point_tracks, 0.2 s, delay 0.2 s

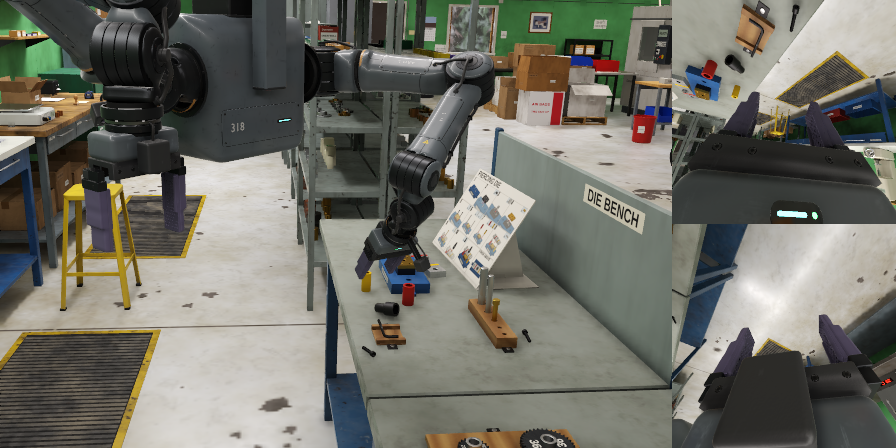R -239 7 811, -3 96 29, -61 22 -76, 94. L 86 97 1454, -30 62 73, -88 12 -47, 66. Base. Camera 730, 3 -96 -29
0: (132.8, 131.0, 0.775)
1: (176.0, 219.0, 0.854)
2: (97.9, 240.0, 0.767)
10: (394.5, 234.4, 1.367)
11: (357.6, 270.5, 1.434)
12: (390.8, 264.5, 1.474)
base: (0.000, 0.000, 0.000)

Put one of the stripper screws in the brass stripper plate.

0: (132.8, 130.9, 0.775)
1: (176.0, 218.9, 0.854)
2: (97.9, 239.8, 0.767)
10: (392.9, 259.1, 1.383)
11: (363.7, 292.2, 1.459)
12: (382.4, 288.5, 1.481)
